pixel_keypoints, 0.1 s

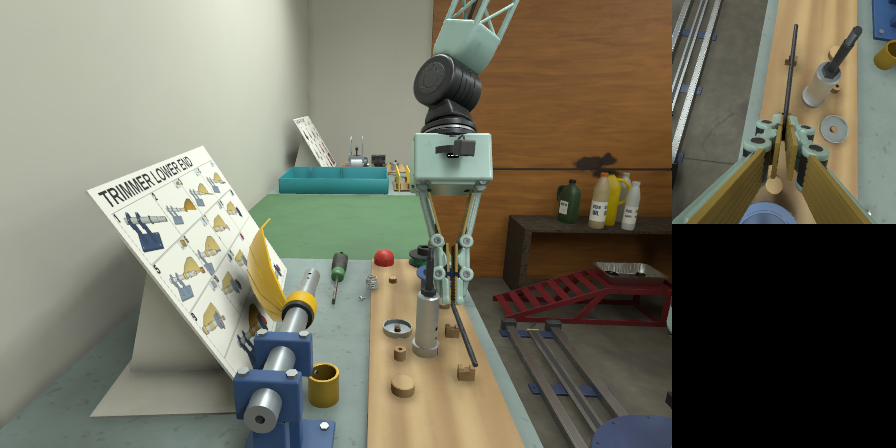R 174 101 644, -4 98 -21, -100 -2 9, 4. Base. Camera 347, -1 -96 -28

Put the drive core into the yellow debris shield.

R613449484621564484608564483 B500500500
